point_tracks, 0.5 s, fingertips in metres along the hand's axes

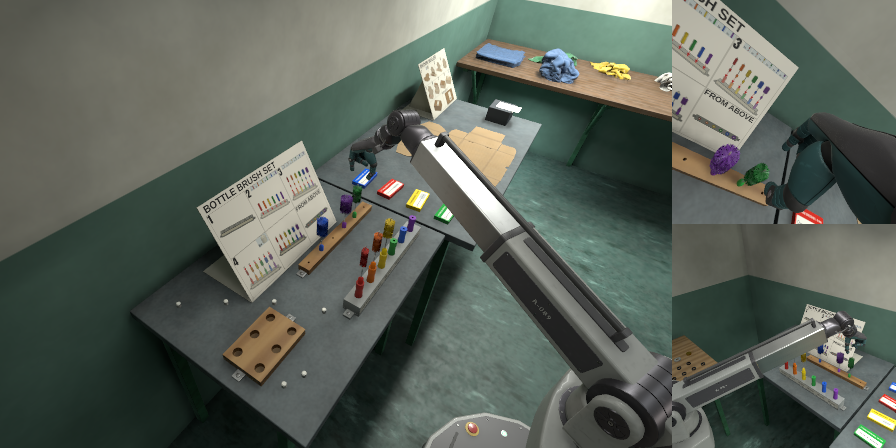R 76 -163 1190, -5 75 66, -74 -47 48, 28, tips 15 15 122, 15 80 123, 6 36 87, -8 32 78, -18 32 70. Base. Camera 874, 6 -75 -66
0: (363.4, 135.9, 1.111)
1: (365.6, 173.8, 1.178)
2: (353.6, 167.5, 1.201)
3 thumb: (0.015, 0.015, 0.122)
4 index: (0.015, 0.080, 0.123)
5 middle: (0.006, 0.036, 0.087)
6 ring: (-0.008, 0.032, 0.078)
7 little: (-0.018, 0.032, 0.070)
base: (0.000, 0.000, 0.000)

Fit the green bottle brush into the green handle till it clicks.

0: (360.1, 157.6, 1.163)
1: (362.2, 192.6, 1.231)
2: (350.8, 186.1, 1.254)
5 middle: (0.006, 0.037, 0.087)
6 ring: (-0.008, 0.031, 0.077)
7 little: (-0.017, 0.032, 0.071)
